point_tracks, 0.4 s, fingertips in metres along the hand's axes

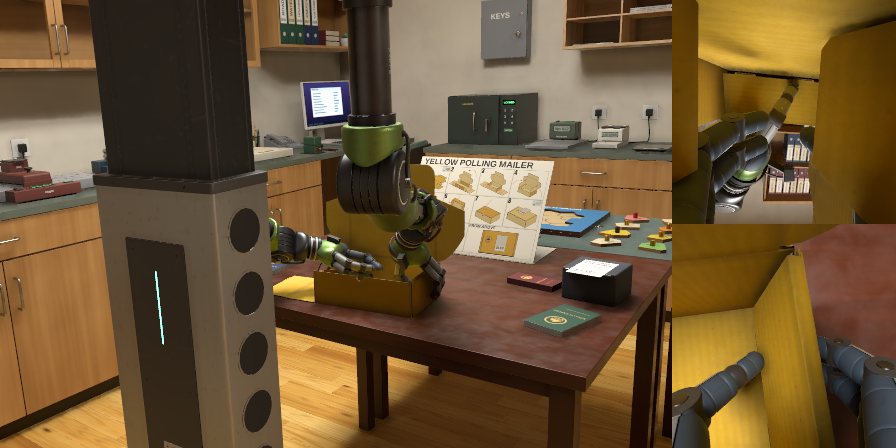R 204 151 1464, 37 78 50, 82 -1 -57, 30, tips 0 -25 144, 12 23 146, -12 23 145. L 86 107 1518, 84 32 -44, 52 -20 83, 25, tips 0 22 146, 12 -21 147, -12 -20 147. Base. Camera 501, -4 -98 -21
0: (407.7, 248.6, 1.404)
1: (414.0, 288.0, 1.479)
2: (433.7, 288.9, 1.450)
3 thumb: (0.000, -0.025, 0.144)
4 index: (0.012, 0.023, 0.146)
5 middle: (-0.012, 0.023, 0.145)
10: (329.1, 251.2, 1.572)
11: (375.5, 265.7, 1.537)
12: (366.6, 270.5, 1.499)
13 thumb: (0.000, 0.022, 0.146)
14 index: (0.012, -0.021, 0.147)
15 middle: (-0.012, -0.020, 0.147)
base: (0.000, 0.000, 0.000)

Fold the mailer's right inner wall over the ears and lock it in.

0: (410.1, 252.2, 1.402)
1: (419.0, 291.0, 1.474)
2: (434.5, 291.7, 1.451)
3 thumb: (0.000, -0.019, 0.143)
4 index: (0.012, 0.017, 0.146)
5 middle: (-0.012, 0.017, 0.146)
10: (327.9, 255.4, 1.569)
11: (374.6, 268.2, 1.533)
12: (365.7, 273.3, 1.495)
13 thumb: (0.000, 0.021, 0.146)
15 middle: (-0.012, -0.021, 0.147)
